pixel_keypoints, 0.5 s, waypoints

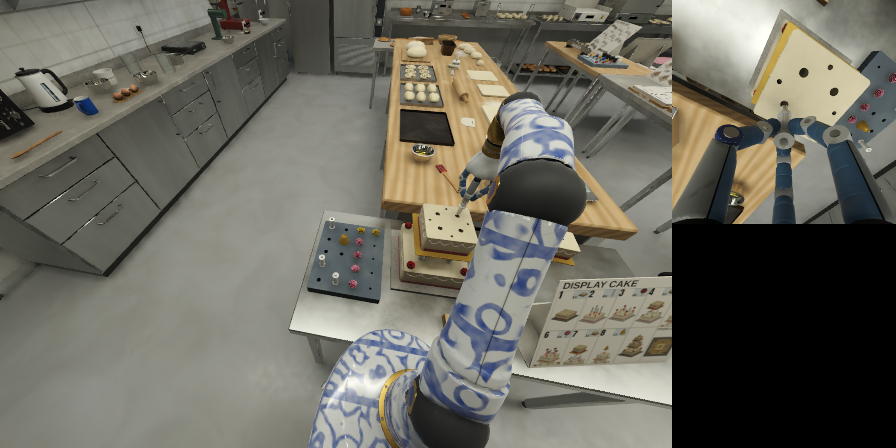R 395 -81 690, 0 65 76, -99 -12 11, 11, tips 0 -13 146, 11 7 145, -12 7 145. Base. Camera 801, 0 -65 -76

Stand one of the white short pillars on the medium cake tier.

R645420530630469528624467526t500517491i480487485m523489485 B500500500
